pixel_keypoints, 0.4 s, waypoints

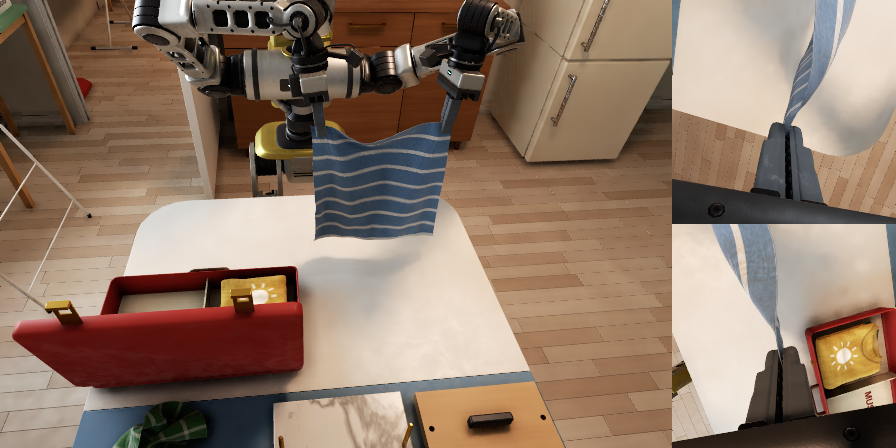R -30 -189 899, 12 82 56, 8 55 -83, 2. L 226 -202 926, -15 83 53, -14 -55 82, 2. Base. Camera 841, 3 -73 -68

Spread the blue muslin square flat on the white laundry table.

R475268500484356497484360503 L625265500606351498609355503 B500500500
